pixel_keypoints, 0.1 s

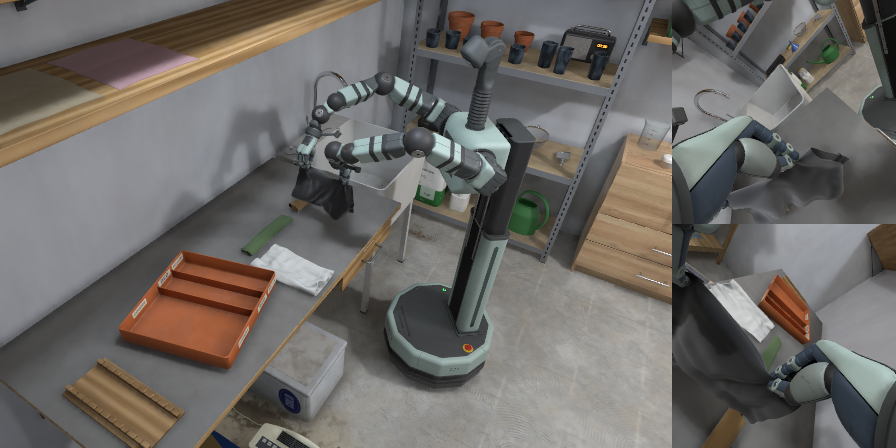R -110 -222 1805, -4 79 62, -58 48 -65, 0, tips 14 32 104, 18 43 106, 4 41 105, -11 38 103. L 37 -156 1734, -2 78 63, -33 59 -74, 0, tips 8 -36 104, 17 -38 104, 1 -44 106, -10 -38 101. Base. Camera 2039, 3 -78 -62

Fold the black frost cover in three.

R468363501470402503465407499t504535479i497475486m501490494r500500500 L507384502505429502507426502t511466478i498518489m504512494r501503498 B500500500
